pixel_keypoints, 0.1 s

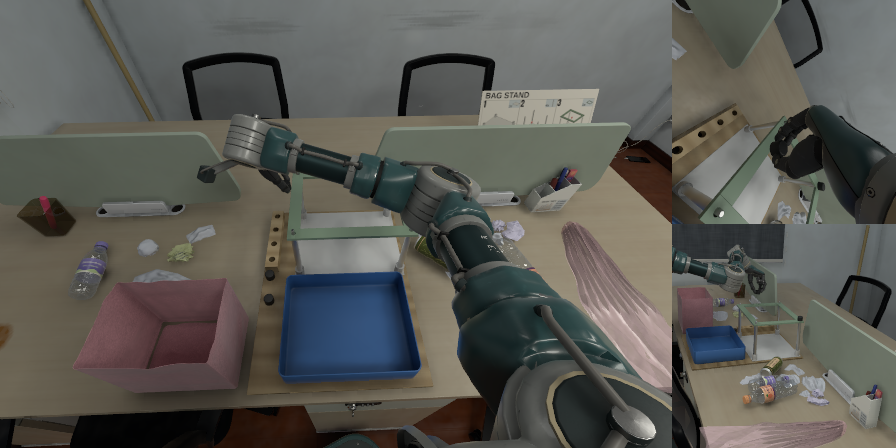R -124 -98 686, 33 53 78, -31 -72 62, 19, tips 15 29 124, 24 62 127, 6 64 125, -10 41 60, -21 40 54. Base. Head -24 49. Camera 1469, 0 -65 -76

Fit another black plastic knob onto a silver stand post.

R428359560453421559451411544t501507498i499495498m500497499r500501499l500500499 B500500500
